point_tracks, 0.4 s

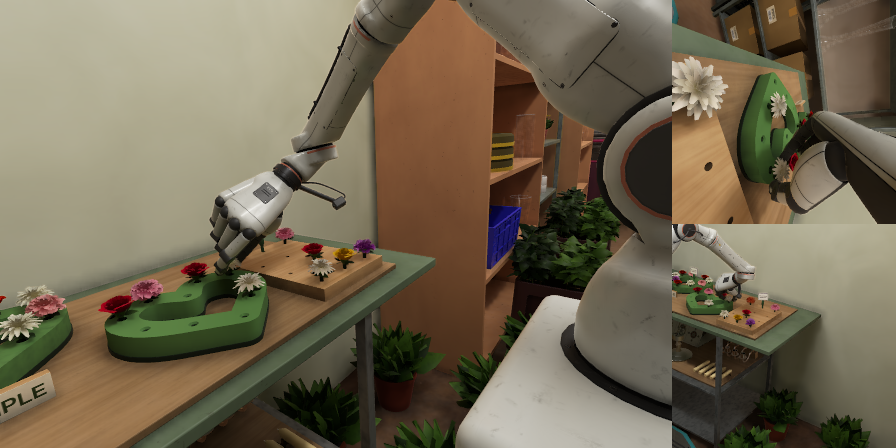R -213 78 746, -55 74 40, -33 24 -91, 22, tips 20 36 176, 22 95 178, 9 64 89, -15 61 80, -31 60 72. Base. Camera 318, -6 -97 -24
0: (257.1, 217.2, 0.698)
1: (235.6, 258.0, 0.765)
2: (223.3, 264.9, 0.727)
3: (0.020, 0.036, 0.176)
4: (0.022, 0.095, 0.178)
5: (0.009, 0.064, 0.089)
6: (-0.015, 0.061, 0.080)
7: (-0.031, 0.060, 0.072)
base: (0.000, 0.000, 0.000)

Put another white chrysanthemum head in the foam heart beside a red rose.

0: (257.0, 219.0, 0.699)
1: (236.2, 259.4, 0.767)
2: (222.8, 267.1, 0.726)
3: (0.020, 0.033, 0.176)
4: (0.022, 0.098, 0.178)
6: (-0.015, 0.062, 0.079)
7: (-0.030, 0.060, 0.072)
